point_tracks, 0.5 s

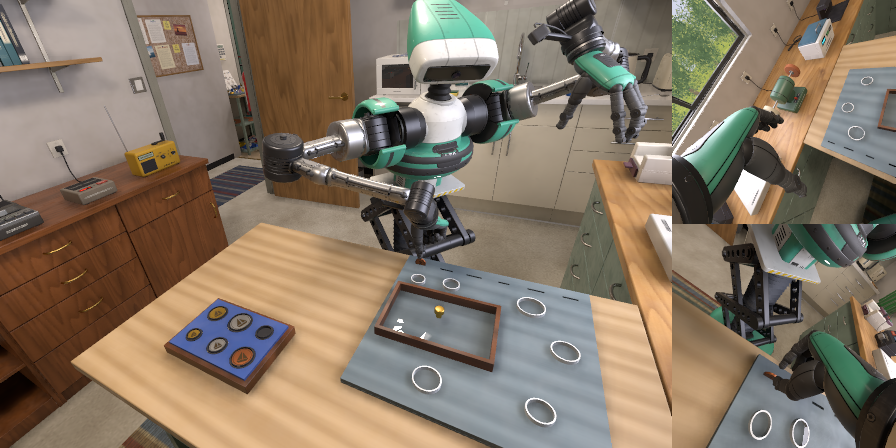R 222 69 871, 8 86 50, 47 -47 75, 5, tips 15 33 124, 15 61 125, 6 44 75, -10 41 66, -22 39 60. L 492 -183 649, 8 87 49, -40 -43 81, 96, tips 15 12 123, 21 -106 124, 4 -106 125, -13 -107 122, -28 -104 102. Base. Camera 564, -8 -87 -49
0: (423.1, 208.5, 0.811)
1: (419.4, 252.1, 0.861)
2: (422.0, 247.0, 0.880)
3: (0.015, 0.033, 0.124)
4: (0.015, 0.061, 0.125)
5: (0.006, 0.044, 0.075)
6: (-0.010, 0.041, 0.066)
7: (-0.022, 0.039, 0.060)
10: (609.7, 59.5, 0.590)
11: (561.2, 122.7, 0.697)
12: (622.2, 134.6, 0.602)
13: (0.015, 0.012, 0.123)
14: (0.021, -0.106, 0.124)
15: (0.004, -0.106, 0.125)
16: (-0.013, -0.107, 0.122)
17: (-0.028, -0.104, 0.102)
base: (0.000, 0.000, 0.000)

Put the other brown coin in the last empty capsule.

0: (422.6, 214.9, 0.820)
1: (419.0, 257.7, 0.870)
2: (421.7, 252.5, 0.889)
5: (0.006, 0.044, 0.074)
6: (-0.010, 0.041, 0.065)
7: (-0.021, 0.039, 0.060)
10: (609.9, 59.7, 0.590)
11: (561.4, 122.8, 0.696)
12: (622.4, 134.8, 0.602)
base: (0.000, 0.000, 0.001)
